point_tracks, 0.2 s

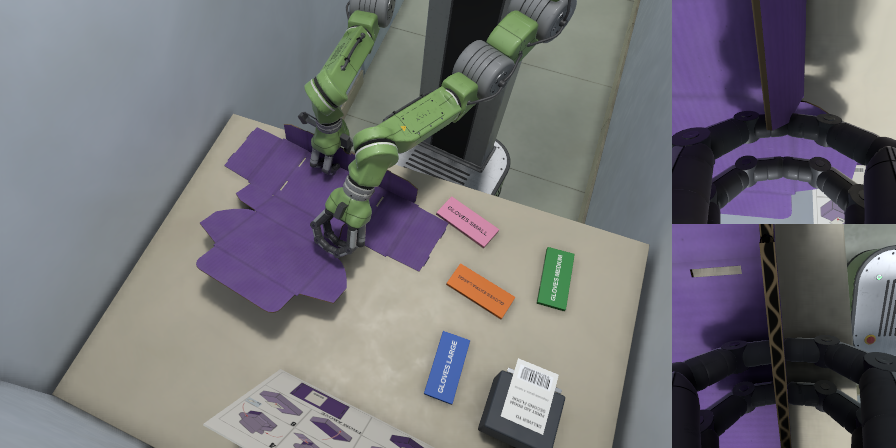R -7 -153 1302, 5 50 87, 58 -72 38, 0, tips 18 -9 128, 18 6 129, -18 7 129, -18 -8 130. L -11 52 1109, -34 77 54, 78 55 -29, 0, tips 18 6 130, 18 -3 130, -18 -5 130, -18 5 131. Base. Camera 1080, -7 -46 -88
0: (329.1, 131.8, 1.198)
1: (329.8, 165.3, 1.298)
2: (334.4, 159.9, 1.306)
3: (0.018, -0.009, 0.128)
4: (0.018, 0.006, 0.129)
5: (-0.018, 0.007, 0.129)
6: (-0.018, -0.008, 0.130)
10: (349.8, 203.3, 1.044)
11: (333.6, 249.7, 1.106)
12: (326.4, 244.5, 1.112)
13: (0.018, 0.006, 0.130)
14: (0.018, -0.003, 0.130)
15: (-0.018, -0.005, 0.130)
16: (-0.018, 0.005, 0.131)
base: (0.000, 0.000, 0.000)

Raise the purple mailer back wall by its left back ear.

0: (329.1, 134.1, 1.204)
1: (329.9, 167.0, 1.305)
2: (334.6, 161.6, 1.312)
3: (0.019, 0.003, 0.120)
4: (0.018, -0.015, 0.113)
5: (-0.018, -0.014, 0.114)
6: (-0.018, 0.014, 0.113)
10: (356.9, 193.1, 1.050)
11: (339.5, 240.5, 1.109)
12: (332.2, 235.4, 1.115)
13: (0.018, -0.009, 0.118)
14: (0.018, 0.020, 0.111)
15: (-0.018, 0.019, 0.111)
16: (-0.018, -0.020, 0.111)
